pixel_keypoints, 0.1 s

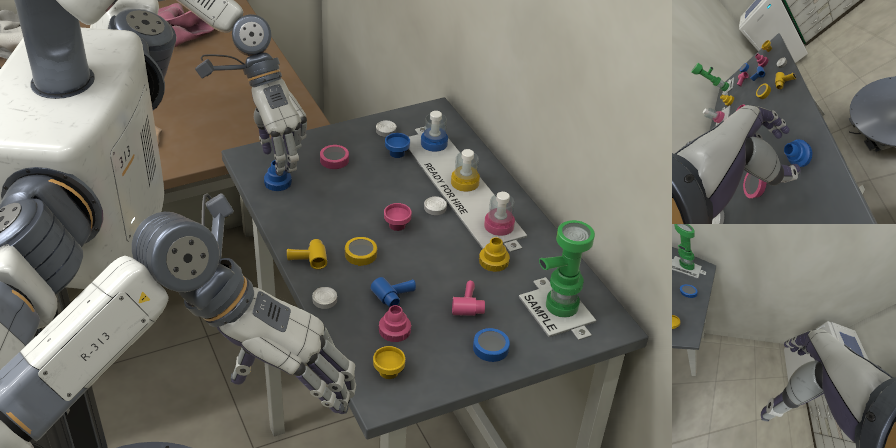R -49 172 1122, 1 75 66, 99 9 -11, 96, tips 15 -12 123, 21 106 124, 4 106 125, -13 107 122, -28 104 102. L -110 -121 1853, 1 75 66, -48 -57 66, 52, tips 15 -13 125, 24 -80 125, 6 -80 125, -10 -40 66, -22 -39 59. Base. Camera 1186, -1 -75 -66

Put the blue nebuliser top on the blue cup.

R450617500 L437333508432399506448427509t500496500i500505500m500505500r500500500l500500500 B500500500
